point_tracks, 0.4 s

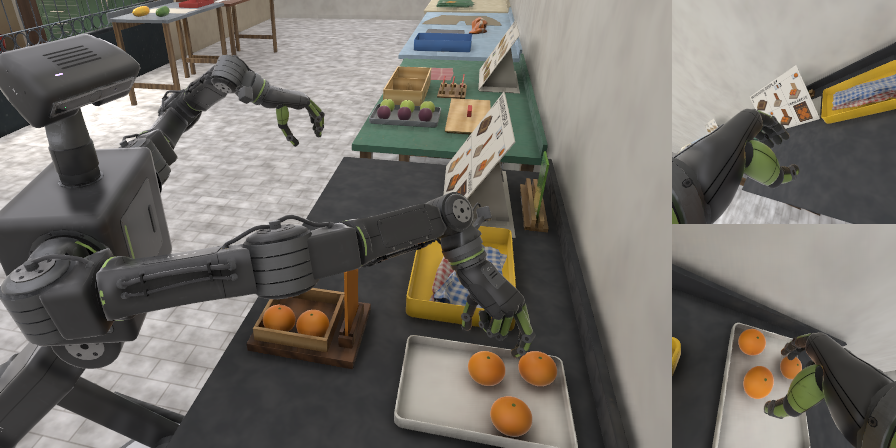R 264 188 852, -2 89 45, 75 31 -58, 77, tips 15 1 124, 23 93 125, 7 93 126, -10 40 66, -21 39 60. L -71 -208 1192, 32 77 55, -92 40 -2, 42, tips 15 -18 125, 21 -75 125, 4 -75 125, -12 -75 121, -28 -78 109. Base. Camera 711, -2 -86 -51
0: (503.4, 274.1, 0.798)
1: (465.3, 322.0, 0.881)
2: (518.9, 347.3, 0.824)
3: (0.015, 0.001, 0.124)
4: (0.023, 0.093, 0.125)
5: (0.007, 0.093, 0.126)
6: (-0.010, 0.040, 0.066)
7: (-0.021, 0.039, 0.060)
10: (286.0, 88.2, 1.126)
11: (293.1, 140.0, 1.191)
12: (317.1, 129.8, 1.193)
13: (0.015, -0.018, 0.125)
14: (0.021, -0.075, 0.125)
15: (0.004, -0.075, 0.125)
16: (-0.012, -0.075, 0.121)
17: (-0.028, -0.078, 0.109)
base: (0.000, 0.000, 0.000)

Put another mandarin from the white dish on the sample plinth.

0: (500.7, 294.2, 0.818)
1: (465.3, 340.0, 0.899)
2: (514.5, 364.2, 0.846)
3: (0.015, 0.005, 0.124)
4: (0.023, 0.090, 0.125)
5: (0.007, 0.090, 0.126)
6: (-0.010, 0.041, 0.065)
7: (-0.021, 0.040, 0.060)
10: (286.1, 88.2, 1.127)
11: (293.2, 140.0, 1.192)
12: (317.1, 129.8, 1.193)
13: (0.015, -0.018, 0.124)
